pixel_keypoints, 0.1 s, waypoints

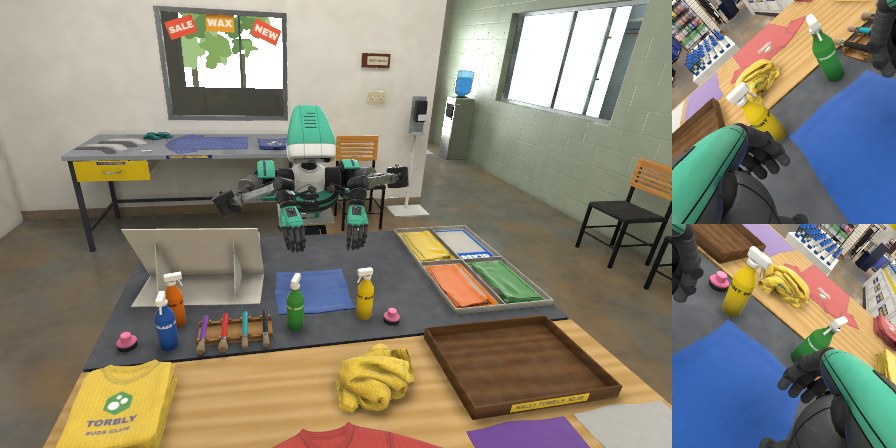R -135 72 1402, 3 92 39, 32 36 -87, 52, tips 15 13 124, 21 80 125, 4 81 126, -13 81 122, -27 83 110. L 50 67 1435, -10 92 38, -2 -39 92, 52, tips 15 -13 124, 21 -80 125, 4 -80 125, -13 -81 121, -28 -83 110. Base. Camera 806, 4 -91 -41

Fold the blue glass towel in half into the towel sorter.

R457491496457530499463545492t500500500i500500500m500500500r500499500l500499500 L514489497510529493511540500t500499500i500500500m500501500r500500500l500500500 B500500500
